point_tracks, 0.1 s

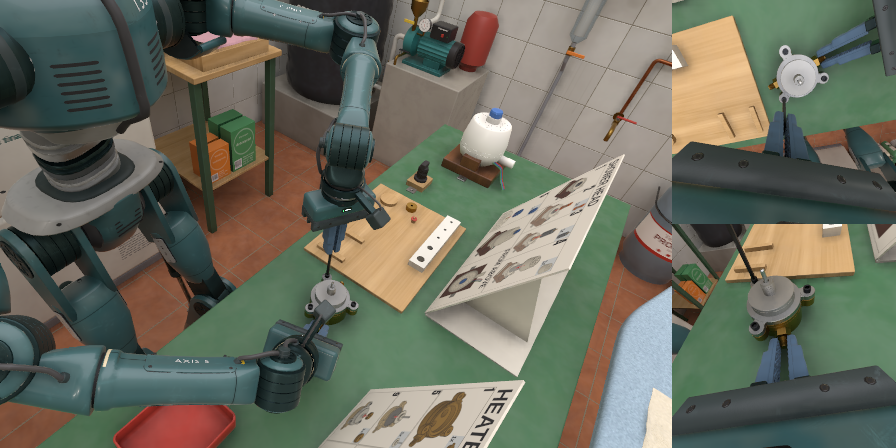R -32 189 724, 20 -6 98, 93 32 -17, 11. L -7 38 728, -13 72 69, -88 23 -41, 4. Base. Camera 652, 12 -72 -68
0: (297.6, 354.1, 0.607)
1: (309.0, 325.9, 0.727)
2: (325.2, 332.2, 0.722)
10: (339.9, 192.9, 0.646)
11: (324.9, 246.0, 0.723)
12: (336.9, 242.5, 0.733)
base: (0.000, 0.000, 0.000)

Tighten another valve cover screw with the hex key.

0: (297.8, 354.1, 0.607)
1: (311.9, 327.0, 0.726)
2: (322.3, 331.0, 0.723)
10: (339.5, 193.0, 0.646)
11: (325.4, 243.5, 0.728)
12: (336.4, 244.9, 0.728)
